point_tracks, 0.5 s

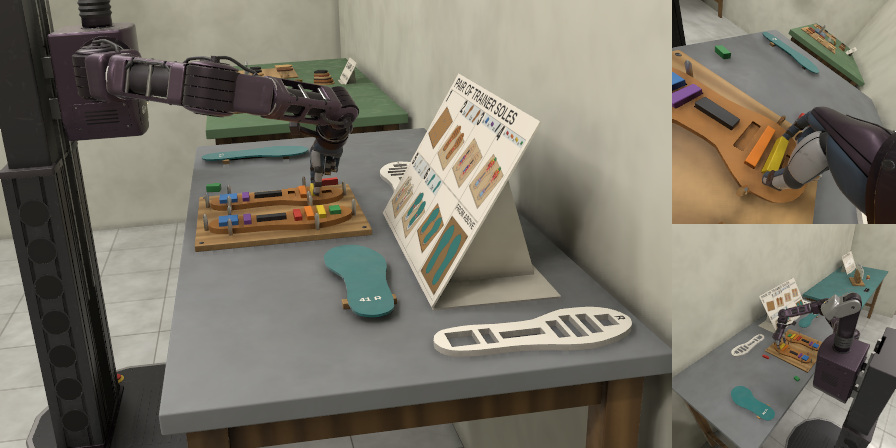R -43 -78 1572, -13 95 27, -12 -28 95, 32, tips 13 8 105, 13 68 106, 5 38 53, -8 35 47, -18 34 43. Base. Camera 502, -5 -94 -34
0: (321.4, 127.1, 1.540)
1: (315.5, 187.9, 1.548)
2: (313.0, 181.9, 1.597)
3: (0.013, 0.008, 0.105)
4: (0.013, 0.068, 0.106)
5: (0.005, 0.038, 0.053)
6: (-0.008, 0.035, 0.047)
7: (-0.018, 0.034, 0.043)
base: (0.000, 0.000, 0.000)

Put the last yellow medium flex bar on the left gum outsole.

0: (310.5, 129.0, 1.532)
1: (314.0, 189.0, 1.555)
2: (312.3, 183.7, 1.590)
3: (0.013, 0.010, 0.105)
4: (0.013, 0.067, 0.105)
5: (0.005, 0.037, 0.053)
7: (-0.018, 0.035, 0.043)
